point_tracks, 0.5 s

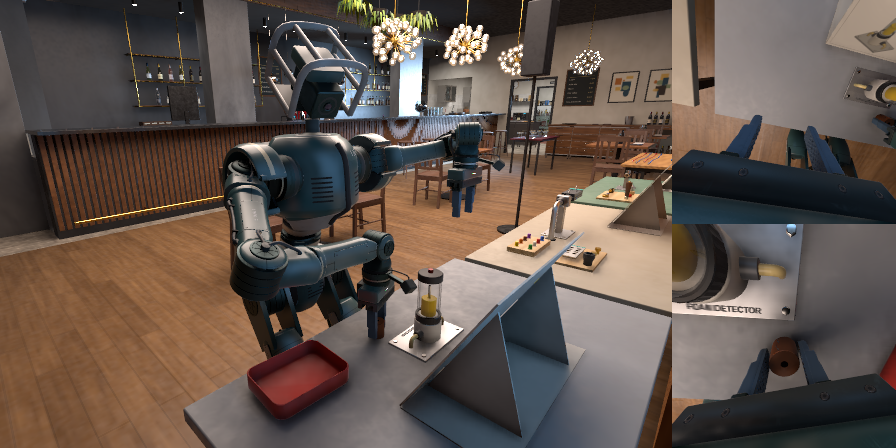R 97 247 890, 3 96 27, -48 25 -84, 40. L 356 -38 1053, 2 96 28, -72 21 -67, 60. Base. Camera 512, -2 -96 -29
0: (376.0, 280.4, 0.857)
1: (380.6, 320.8, 0.915)
2: (370.9, 333.0, 0.865)
10: (464.7, 166.7, 1.019)
11: (454.3, 212.2, 1.026)
12: (468.3, 206.9, 1.079)
base: (0.000, 0.000, 0.000)

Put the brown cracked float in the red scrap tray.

0: (376.0, 280.0, 0.857)
1: (379.6, 321.7, 0.910)
2: (372.0, 331.3, 0.870)
10: (464.7, 166.8, 1.019)
11: (454.3, 212.2, 1.026)
12: (468.3, 207.0, 1.079)
